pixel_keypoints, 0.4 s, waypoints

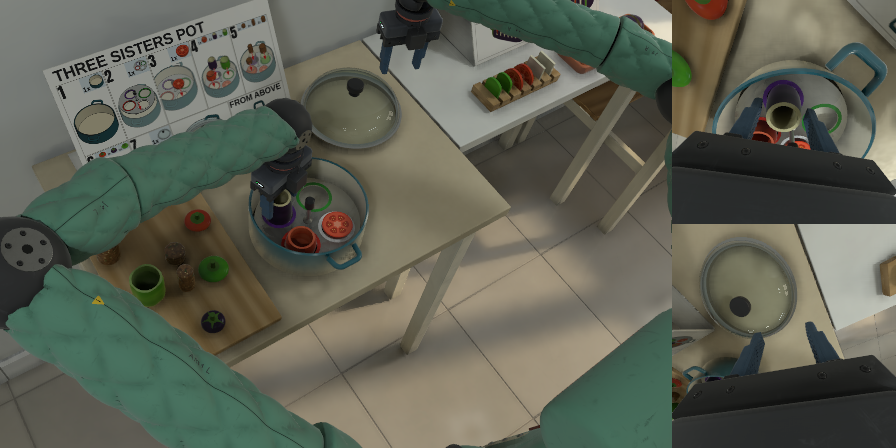R 127 -317 1374, -10 55 83, 95 -20 24, 58. L -103 -43 1279, -10 54 83, 62 -62 48, 58. Base. Camera 1917, 10 -55 -83

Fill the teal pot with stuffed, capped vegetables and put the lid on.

R574189499545265500581256499 L435383451449426457416469452 B500500500
